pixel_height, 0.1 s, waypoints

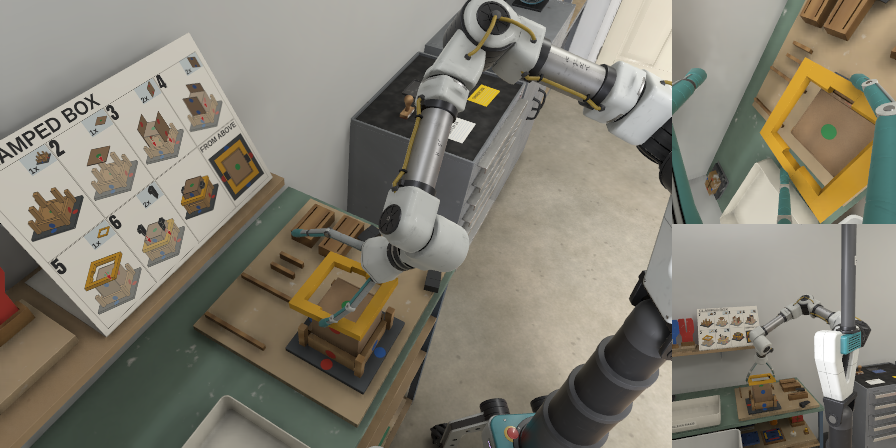R -4 801 607, -58 74 34, 63 67 -38, 175, tips 0 -110 191, 85 51 198, -84 50 199. Base. Camera 1027, 1 73 68, 100 -1 0

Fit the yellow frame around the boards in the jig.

R335282205500500499500t500500500i483497505m517497505 B501500500
